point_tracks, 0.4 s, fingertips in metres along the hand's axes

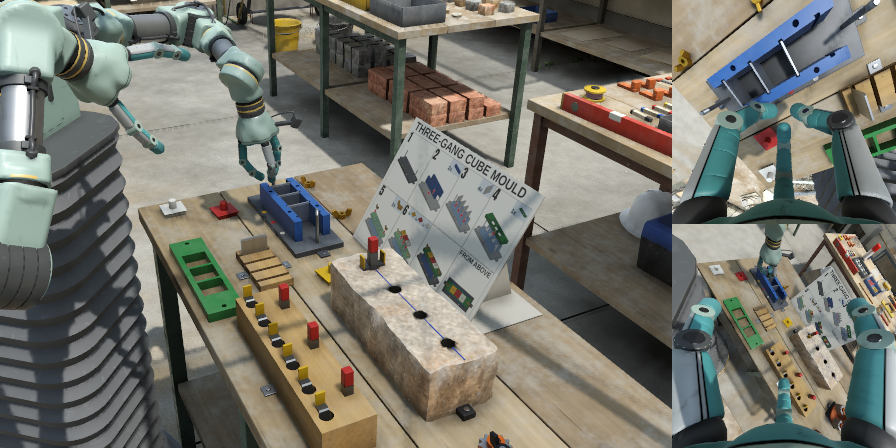R -281 -190 1087, 38 15 91, 89 21 -40, 142, tips 0 -82 147, 71 41 147, -71 41 147. L -152 -113 1632, 18 84 52, 43 41 -81, 18, tips 0 17 147, 15 -9 147, -15 -9 146. Base. Camera 831, 0 -87 -49
0: (91.0, 67.4, 0.977)
1: (104.6, 88.2, 1.120)
2: (190.2, 103.3, 1.054)
3 thumb: (0.000, -0.082, 0.147)
4 index: (0.071, 0.041, 0.147)
5 middle: (-0.071, 0.041, 0.147)
10: (254.4, 124.0, 1.570)
11: (270.3, 175.6, 1.617)
12: (264.2, 169.6, 1.648)
13 thumb: (0.000, 0.017, 0.147)
14 index: (0.015, -0.009, 0.147)
15 middle: (-0.015, -0.009, 0.146)
base: (0.000, 0.000, 0.000)

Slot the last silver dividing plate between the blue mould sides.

0: (91.7, 67.7, 0.977)
1: (105.2, 88.4, 1.119)
2: (190.8, 103.5, 1.054)
10: (248.2, 143.4, 1.475)
11: (257.1, 199.9, 1.519)
12: (250.7, 192.7, 1.549)
